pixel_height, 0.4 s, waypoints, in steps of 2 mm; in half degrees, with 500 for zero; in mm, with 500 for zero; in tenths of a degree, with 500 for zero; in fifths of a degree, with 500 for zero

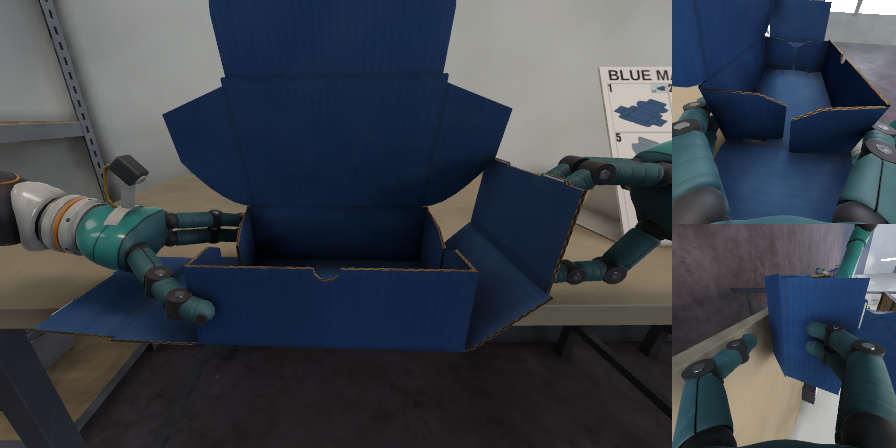R 199 113 237, -89 46 4, -46 -89 2, 55, tips 0 -39 146, 12 32 146, -12 33 145. L -109 150 270, 96 26 4, 4 1 -100, 126, tips 0 89 136, 12 -80 143, -12 -79 144. Base. Head 0 22. Camera 973, 0 37 93, 100 0 0

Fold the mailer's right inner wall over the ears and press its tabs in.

R469234432499495495510t500501500i500510502m500509502 L242259411500501500500t500496503i500508504m500506503 B500500500
